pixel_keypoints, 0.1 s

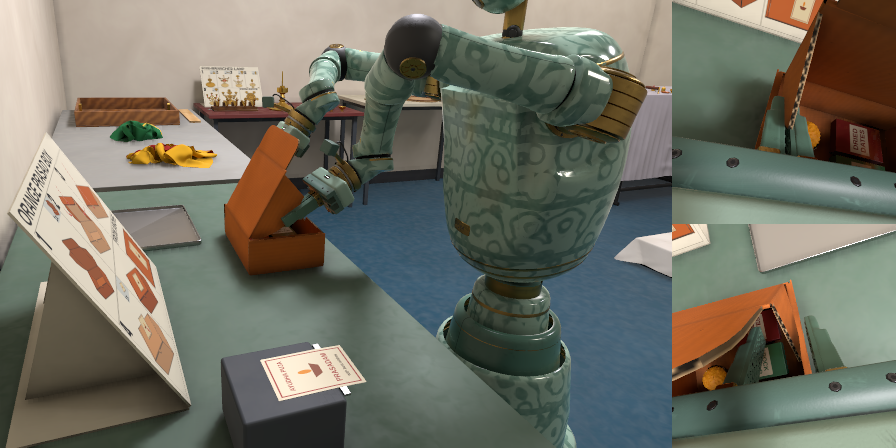R -161 -112 1145, -60 80 3, -37 -31 88, 42. L -92 -11 981, -79 58 -19, -45 -35 82, 2. Base. Camera 428, 4 -94 -34

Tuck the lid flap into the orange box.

R458359501430429498423419503 L501437501449488497452492502
